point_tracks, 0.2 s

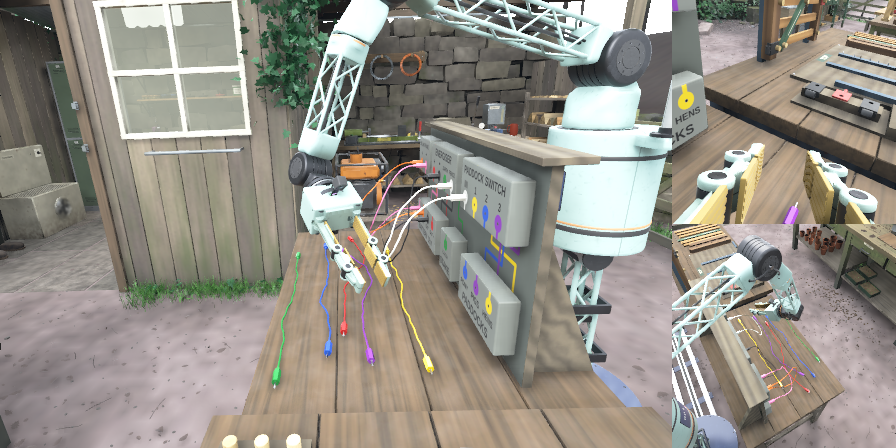R 65 102 758, 38 69 -61, -91 17 -38, 44. Camera 494, -4 -95 -32
0: (343.8, 231.5, 0.832)
1: (381.8, 270.9, 0.771)
2: (353.5, 277.9, 0.746)

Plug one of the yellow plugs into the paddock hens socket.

0: (369.0, 252.9, 0.824)
1: (402.8, 298.1, 0.755)
2: (372.5, 303.5, 0.740)
